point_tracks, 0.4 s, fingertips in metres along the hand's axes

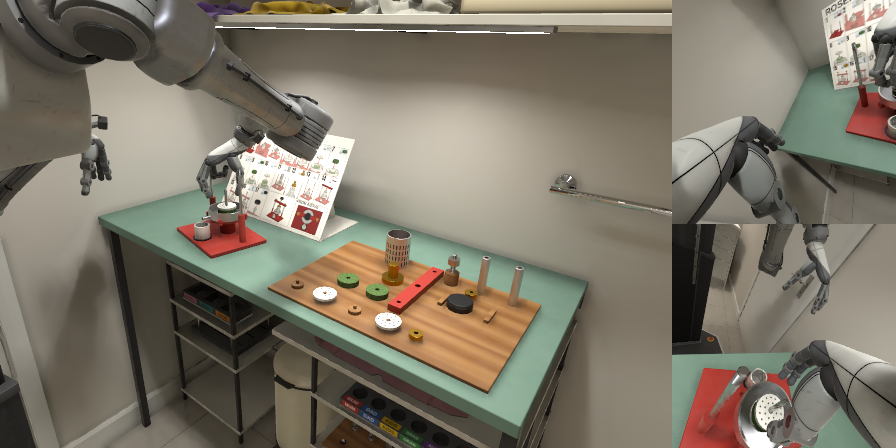R -305 -87 1194, -3 92 39, -99 2 -13, 59, tips 12 13 134, 26 88 135, 7 88 135, -11 43 69. L -581 -101 1073, -3 92 38, 17 38 -91, 104, tips 9 10 133, 25 -112 135, 6 -113 135, -11 -113 131. Base. Camera 1370, 3 -92 -38
0: (219.1, 146.8, 1.148)
1: (237.3, 190.5, 1.199)
2: (207.3, 190.9, 1.189)
3 thumb: (0.012, 0.013, 0.134)
4 index: (0.026, 0.088, 0.135)
5 middle: (0.007, 0.088, 0.135)
6 ring: (-0.011, 0.043, 0.069)
10: (87.0, 131.8, 1.028)
11: (87.4, 189.2, 1.017)
12: (103.9, 174.2, 1.130)
13 thumb: (0.009, 0.010, 0.133)
14 index: (0.025, -0.112, 0.135)
15 middle: (0.006, -0.113, 0.135)
16 ring: (-0.011, -0.113, 0.131)
base: (0.000, 0.000, 0.000)

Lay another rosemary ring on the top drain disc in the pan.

0: (202.3, 137.1, 1.076)
1: (221.4, 185.2, 1.118)
2: (191.0, 183.3, 1.125)
3 thumb: (0.013, 0.013, 0.134)
4 index: (0.026, 0.089, 0.135)
5 middle: (0.007, 0.089, 0.135)
6 ring: (-0.011, 0.043, 0.070)
10: (86.8, 131.7, 1.027)
11: (87.1, 189.2, 1.016)
12: (103.7, 174.1, 1.129)
